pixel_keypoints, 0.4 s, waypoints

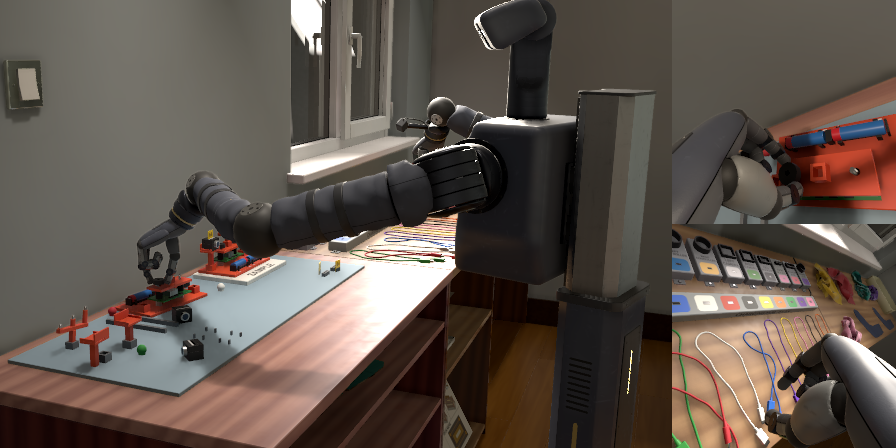R 237 -116 2186, 7 97 24, -27 -22 94, 13, tips 15 27 124, 15 66 126, 7 44 74, -10 40 66, -22 39 60. L -373 113 1711, -1 98 20, 100 2 -8, 9, tips 16 -31 125, 15 -67 127, 6 -44 74, -10 -40 66, -22 -39 59. Base. Camera 551, 2 -98 -21

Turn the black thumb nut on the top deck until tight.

R584369500587436502585433498t500500500i500500500m500500500r500500500l500500500 L322496499327581496322578503t501483494i504522492m500500495r500500495l501499497
